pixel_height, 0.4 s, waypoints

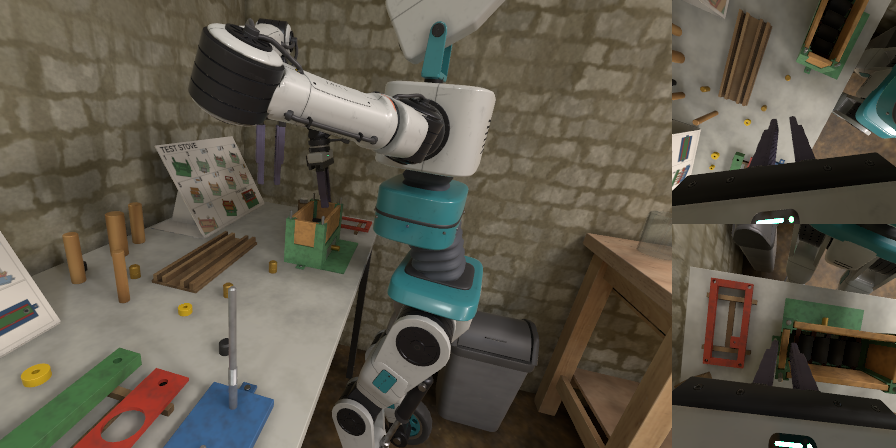R -1 304 1026, 20 98 -5, -24 0 -97, 22. L -125 160 679, 0 100 0, 96 0 28, 22. Base. Camera 430, 4 34 94, 99 -10 0

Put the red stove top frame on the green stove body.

R328185181500500502510 L268177271500500500500 B500500500
